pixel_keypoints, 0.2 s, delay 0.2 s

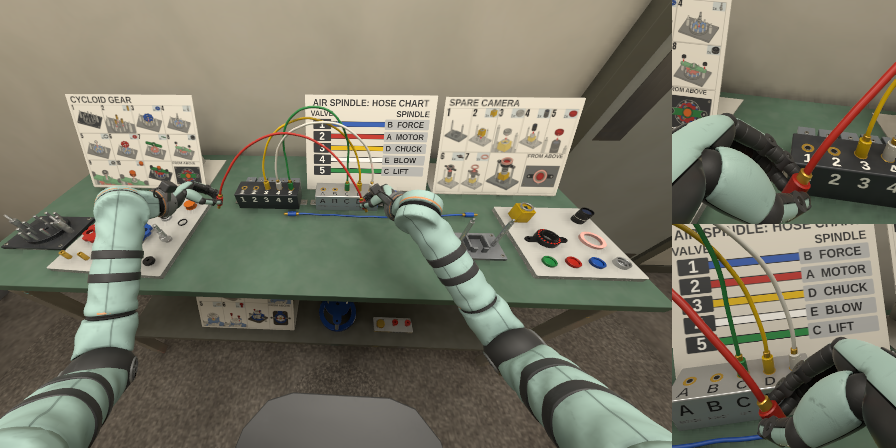R 76 -60 597, -66 17 73, 48 -65 59, 10, tips 11 26 105, 17 49 105, 3 49 105. L -321 -69 608, 69 20 69, 41 68 -61, 10, tips 13 -27 104, 18 -50 105, 4 -50 105. Base. Camera 515, -1 -67 -74

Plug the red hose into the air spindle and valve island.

R536431539500439544505434531t503520493i500487495m500493497 L344428534396437540393432527t502483494i499511496m500507497 B500500500
